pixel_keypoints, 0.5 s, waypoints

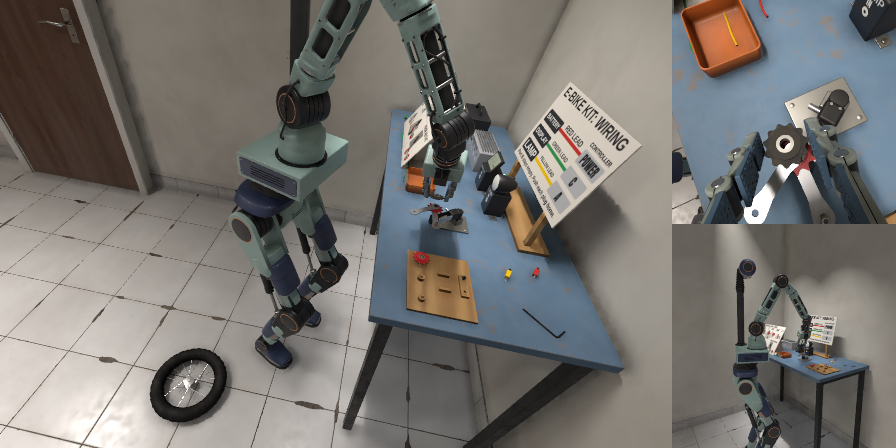R 294 -90 962, 16 39 91, 94 23 -27, 44. Base. Camera 662, 11 -74 -66

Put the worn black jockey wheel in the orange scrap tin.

R615386613588424579602420614 B500500500
